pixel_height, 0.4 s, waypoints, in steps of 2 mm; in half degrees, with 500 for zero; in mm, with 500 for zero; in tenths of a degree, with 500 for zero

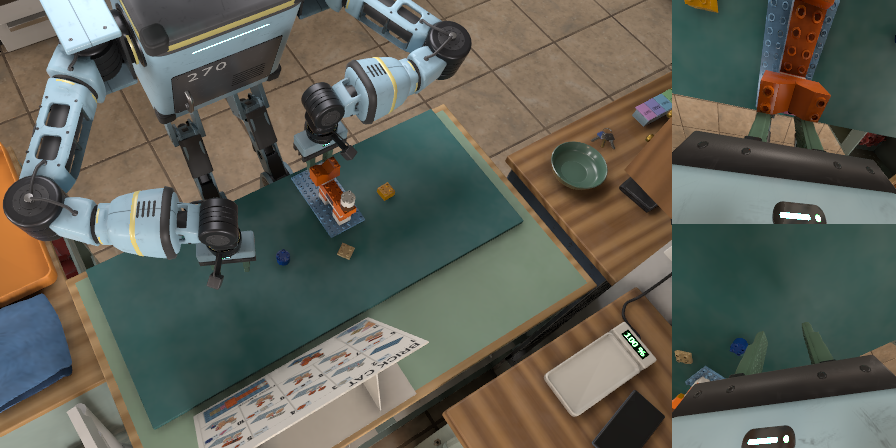R -171 1122 483, 0 100 1, -99 0 -13, 49. L 9 1113 745, -3 100 -1, -85 -3 -53, 31. Base. Camera 2019, 4 88 47, 100 -4 0

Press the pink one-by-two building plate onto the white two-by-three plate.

R231267448 L318164452500500501488 B500500500
